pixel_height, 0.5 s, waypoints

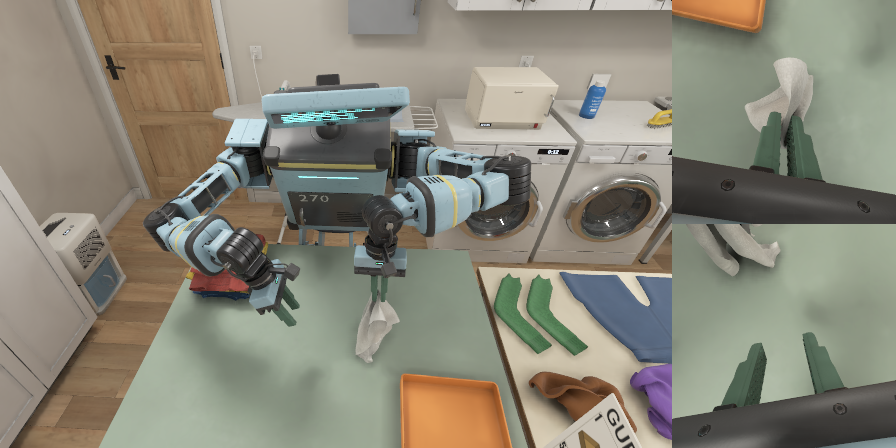R -110 701 555, 42 90 -4, -8 0 -100, 37. L 91 681 587, 1 99 -17, -99 3 13, 8. Base. Camera 869, -1 62 78, 100 1 0

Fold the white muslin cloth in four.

R291312168 L369289143500503502496 B500500500
